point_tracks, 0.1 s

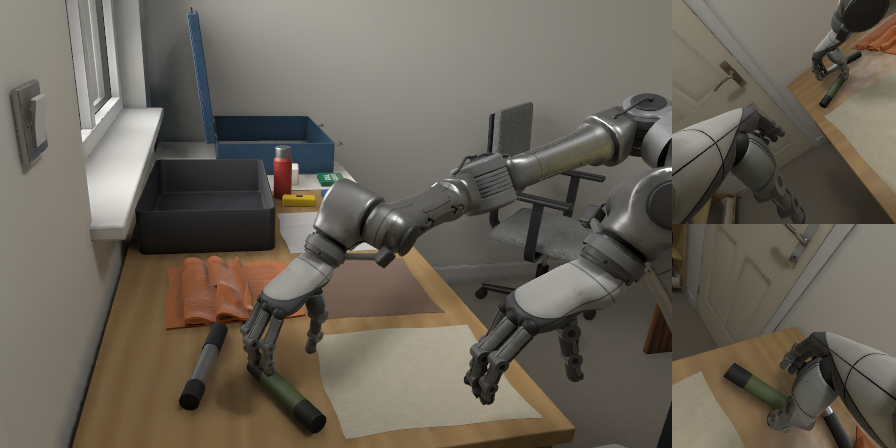R -67 192 805, -7 94 34, -77 16 -61, 66, tips 12 11 134, 25 92 135, 6 93 135, -11 92 131. L 216 171 627, -4 93 36, 97 -5 24, 104, tips 9 10 133, 25 -112 135, 6 -113 135, -11 -113 131. Base. Camera 551, 5 -93 -36
0: (293.4, 280.0, 0.764)
1: (312.9, 344.9, 0.831)
2: (264.7, 362.9, 0.779)
3: (0.012, 0.011, 0.134)
4: (0.025, 0.092, 0.135)
5: (0.006, 0.093, 0.135)
6: (-0.011, 0.092, 0.131)
10: (543.2, 278.4, 0.583)
11: (570.7, 366.2, 0.642)
12: (475.1, 378.6, 0.612)
13: (0.009, 0.010, 0.133)
14: (0.025, -0.112, 0.135)
15: (0.006, -0.113, 0.135)
16: (-0.011, -0.113, 0.131)
base: (0.000, 0.000, 0.000)

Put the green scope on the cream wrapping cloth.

0: (292.5, 284.5, 0.765)
1: (311.1, 349.3, 0.831)
2: (264.7, 366.8, 0.781)
4: (0.025, 0.090, 0.135)
5: (0.006, 0.090, 0.135)
6: (-0.011, 0.091, 0.131)
10: (543.2, 278.3, 0.584)
11: (570.7, 366.2, 0.642)
12: (475.0, 378.5, 0.612)
